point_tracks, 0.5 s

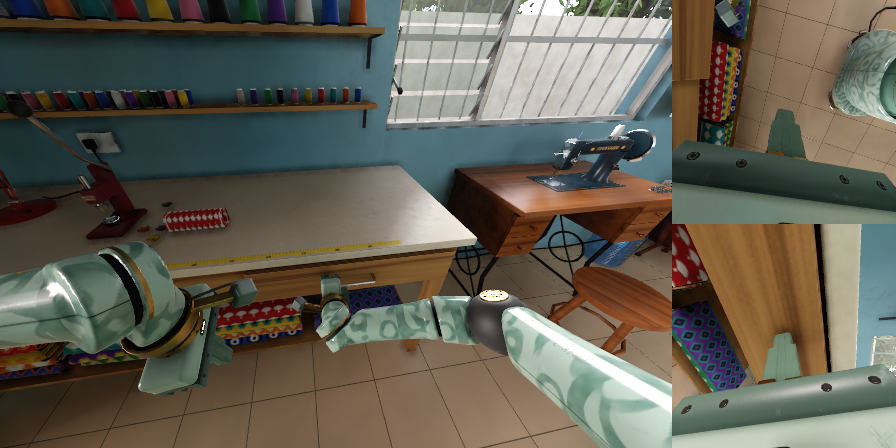R -27 167 674, -15 -26 95, -5 -96 -27, 0. L -175 202 345, 9 69 72, 20 70 -69, 0. Base. Head -10 35. Camera 587, 0 -82 -57
0: (331.6, 302.2, 0.559)
1: (326.3, 281.5, 0.676)
2: (325.9, 275.5, 0.671)
10: (174.5, 326.9, 0.259)
11: (220.7, 361.6, 0.339)
12: (222.7, 347.3, 0.352)
base: (0.000, 0.000, 0.000)
head: (-0.174, 0.612)

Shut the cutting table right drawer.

0: (330.4, 296.1, 0.572)
1: (324.6, 276.6, 0.689)
2: (324.2, 270.8, 0.683)
10: (174.2, 326.5, 0.260)
11: (220.4, 361.3, 0.339)
12: (222.3, 347.1, 0.353)
head: (-0.176, 0.612)
